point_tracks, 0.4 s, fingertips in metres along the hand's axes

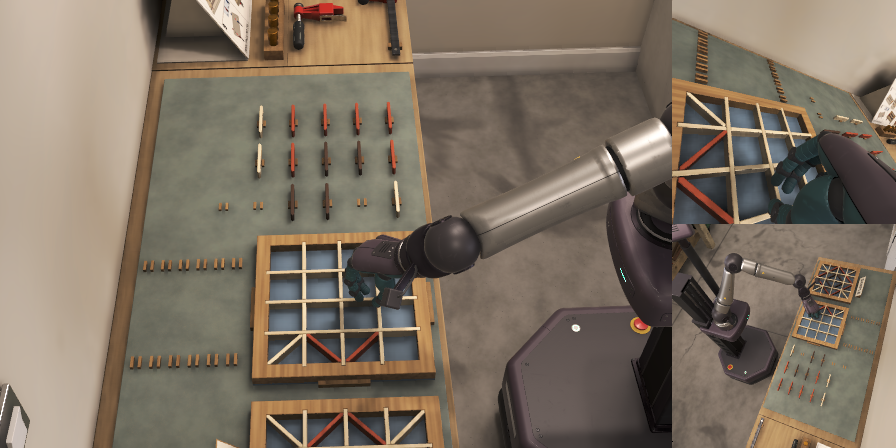R 53 113 1444, -3 63 78, -80 -48 36, 12, tips 15 34 124, 24 60 125, 7 60 125, -10 40 63, -22 40 57. Base. Camera 1254, -2 -64 -77
0: (373.1, 248.8, 1.351)
1: (376.9, 300.2, 1.438)
2: (360.4, 290.0, 1.450)
3 thumb: (0.015, 0.034, 0.124)
4 index: (0.024, 0.060, 0.125)
5 middle: (0.007, 0.060, 0.125)
6 ring: (-0.010, 0.040, 0.063)
7 little: (-0.022, 0.040, 0.057)
base: (0.000, 0.000, 0.000)

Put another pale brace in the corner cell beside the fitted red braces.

0: (386.6, 191.3, 1.423)
1: (391.2, 242.4, 1.512)
2: (372.2, 237.0, 1.518)
3 thumb: (0.015, 0.033, 0.125)
5 middle: (0.006, 0.060, 0.125)
6 ring: (-0.010, 0.041, 0.065)
7 little: (-0.022, 0.040, 0.058)
